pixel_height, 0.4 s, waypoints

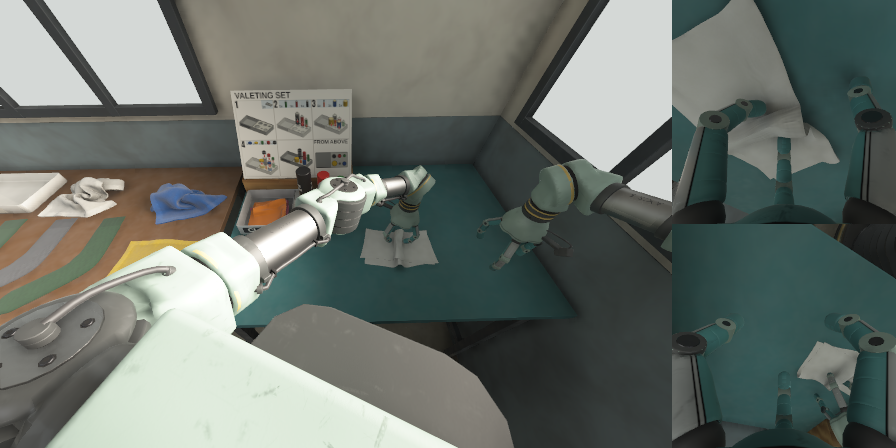R 447 523 340, -1 100 0, -100 0 8, 100, tips 0 -58 147, 51 29 147, -50 29 147. L 215 633 473, -1 100 0, 7 0 100, 83, tips 0 85 146, 28 -16 147, -27 -16 147. Base. Head 22 50. Camera 653, 0 77 64, 100 0 0

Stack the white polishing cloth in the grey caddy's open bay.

R498249130500500500501t500500500i500500500m500500499 L397238021500500500501t500500500i501500500m500500500
